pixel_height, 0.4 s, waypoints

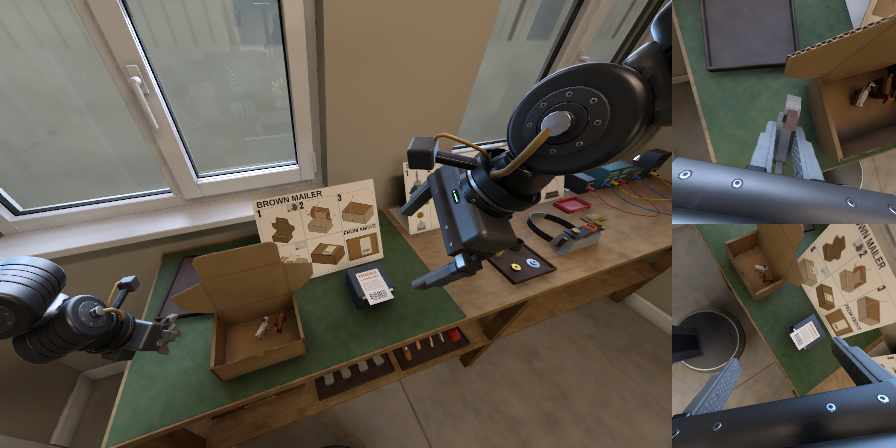R 117 244 245, -32 90 29, 1 -31 95, 110. L -385 535 244, 6 93 37, 99 0 -16, 20. Base. Camera 684, 0 65 76, 100 0 0

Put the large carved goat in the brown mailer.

R415241440500500500500 L228319151499502500490 B500500500
